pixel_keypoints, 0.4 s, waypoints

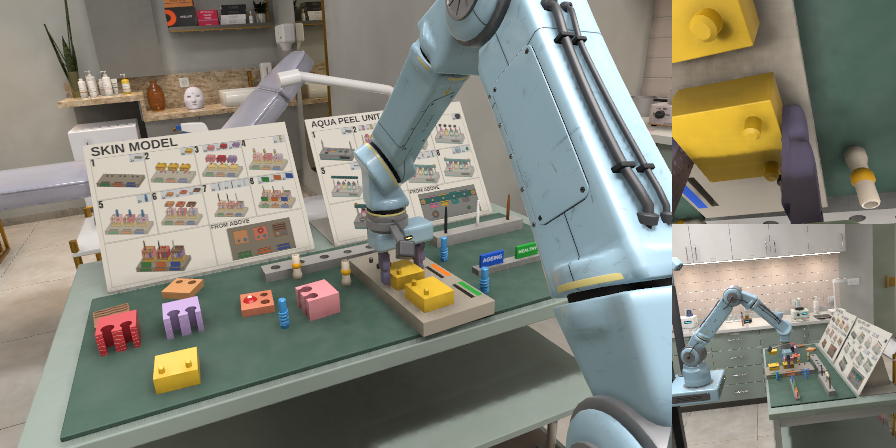R 88 87 794, 7 93 35, -91 20 -35, 53. Camera 409, -7 -94 -34

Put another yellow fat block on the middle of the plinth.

R549476500573567502529585498
